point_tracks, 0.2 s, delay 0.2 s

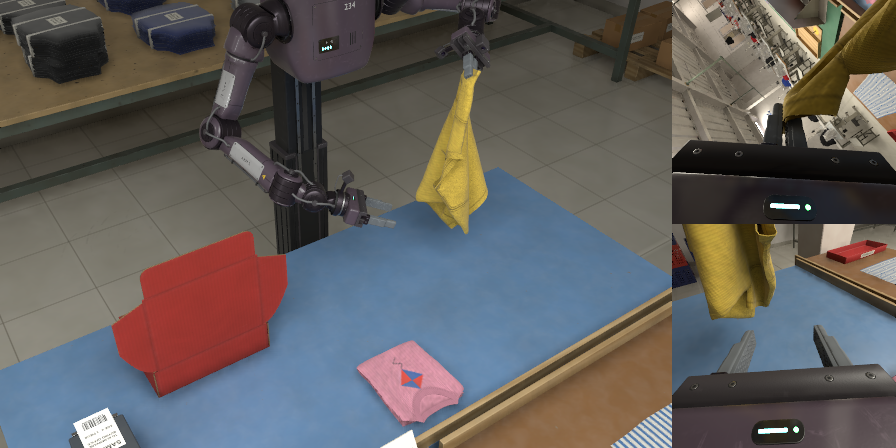R 139 -23 1919, 95 22 23, 6 57 -82, 70. L 322 -358 1756, -13 77 -63, 64 55 54, 3. Base. Camera 1350, -1 -80 -60
0: (344.8, 203.8, 1.891)
1: (385.8, 205.0, 1.956)
2: (390.0, 224.0, 1.882)
10: (469.8, 43.6, 1.831)
11: (471.7, 77.4, 1.762)
12: (466.4, 71.0, 1.750)
base: (0.000, 0.000, 0.000)

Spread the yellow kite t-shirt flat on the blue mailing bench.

0: (354.3, 214.5, 1.921)
1: (393.7, 213.1, 1.989)
2: (399.6, 232.8, 1.917)
10: (470.3, 39.7, 1.826)
11: (472.5, 73.8, 1.758)
12: (466.7, 66.8, 1.744)
